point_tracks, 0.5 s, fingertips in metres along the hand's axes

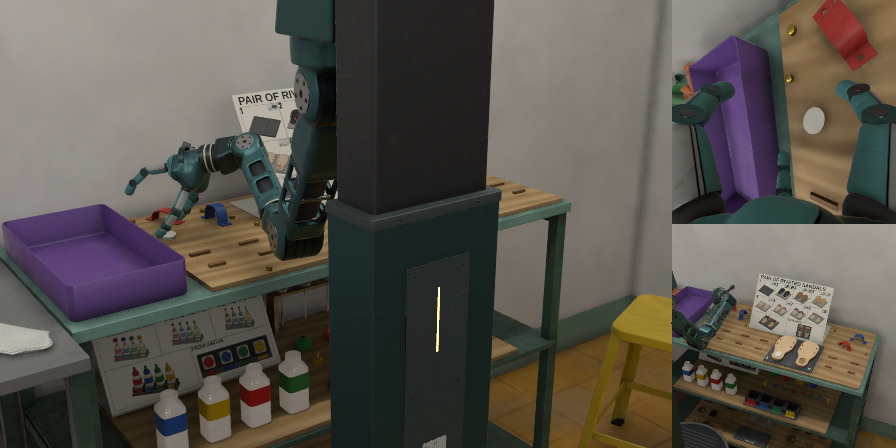R -376 -27 1852, -64 71 30, 76 65 8, 129, tips 0 -71 153, 64 37 153, -64 37 153. Base. Camera 636, -1 -95 -32
0: (190.1, 168.7, 1.817)
1: (129.1, 187.4, 1.847)
2: (184.0, 233.1, 1.858)
3 thumb: (0.000, -0.071, 0.153)
4 index: (0.064, 0.037, 0.153)
5 middle: (-0.064, 0.037, 0.153)
base: (0.000, 0.000, 0.000)

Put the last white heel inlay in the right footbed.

0: (170.1, 155.8, 1.811)
1: (140.9, 201.9, 1.871)
2: (186.0, 218.2, 1.831)
3 thumb: (0.000, -0.060, 0.153)
4 index: (0.046, 0.026, 0.153)
5 middle: (-0.046, 0.027, 0.153)
